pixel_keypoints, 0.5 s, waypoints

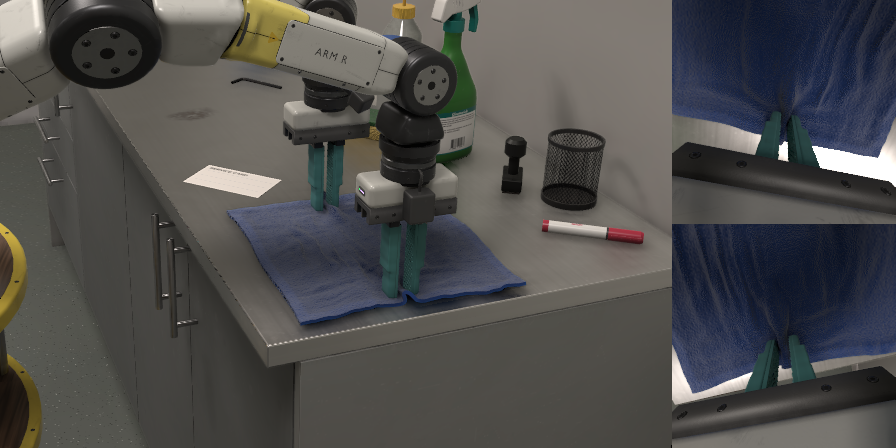R 78 72 1263, -3 90 43, 93 -13 34, 17. L -16 -35 1484, -3 91 42, -93 13 -34, 12. Camera 1526, 3 -90 -43

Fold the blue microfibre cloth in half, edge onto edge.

R569455501552593502573588500 L490345500478465501496462500
